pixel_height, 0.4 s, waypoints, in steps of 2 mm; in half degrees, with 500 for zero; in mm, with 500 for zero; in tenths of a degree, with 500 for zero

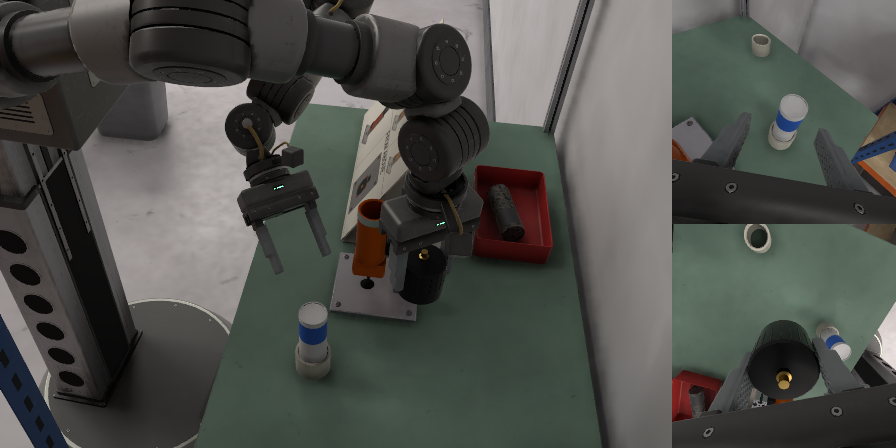R 123 631 570, 0 100 0, -91 0 -42, 59. L -35 742 694, 39 59 -71, -88 0 -48, 68. Base. Camera 1704, 2 70 72, 100 -2 0

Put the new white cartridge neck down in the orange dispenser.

R420270537500500500490 L293268475498500499500
